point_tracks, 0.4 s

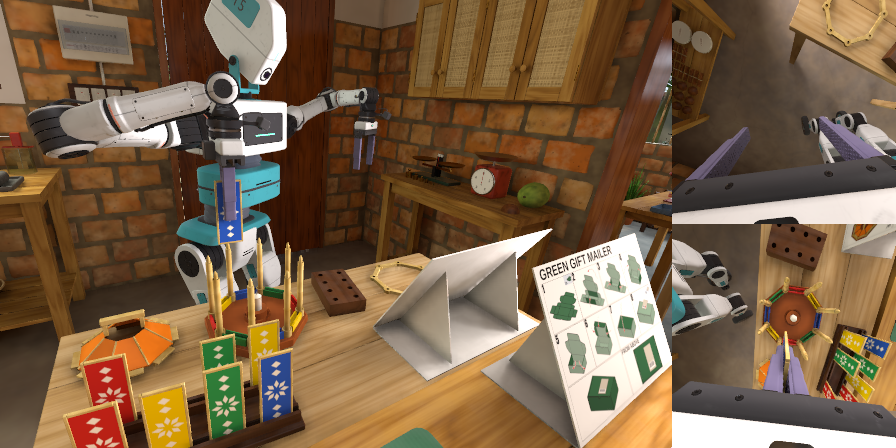R -237 -23 741, -6 94 33, 48 32 -82, 4. L 111 -245 1358, -6 94 35, -44 29 -85, 128. Base. Camera 538, 6 -94 -35
0: (225.7, 158.6, 0.701)
1: (227.2, 211.3, 0.751)
2: (229.6, 214.5, 0.731)
10: (364.7, 132.5, 1.316)
11: (355.1, 165.4, 1.295)
12: (368.5, 160.4, 1.421)
base: (0.000, 0.000, 0.000)

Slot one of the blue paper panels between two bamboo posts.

0: (238.5, 157.7, 0.770)
1: (239.4, 205.9, 0.820)
2: (241.6, 208.3, 0.804)
10: (364.7, 132.5, 1.316)
11: (355.1, 165.5, 1.295)
12: (368.5, 160.5, 1.421)
